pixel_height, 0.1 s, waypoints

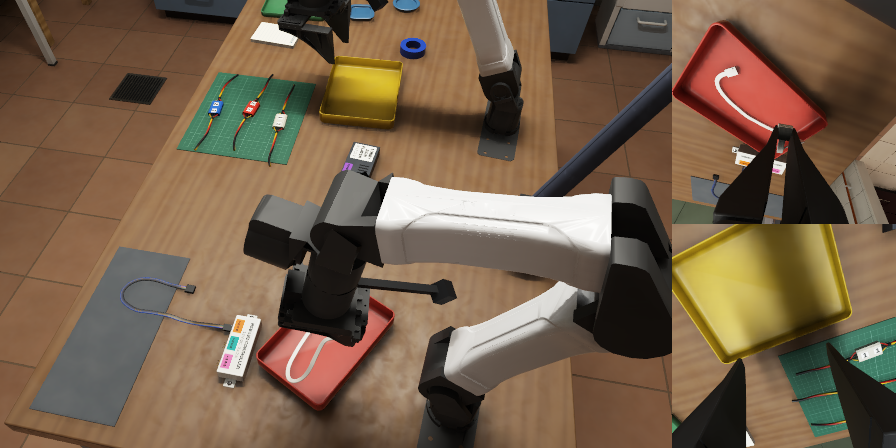R 1 628 953, 4 100 -4, -35 -2 -94, 75. L 15 643 338, -16 99 5, -10 3 -99, 12. Camera 745, 0 78 63, 100 1 0

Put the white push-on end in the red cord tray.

R338047117 L363323062507445490490
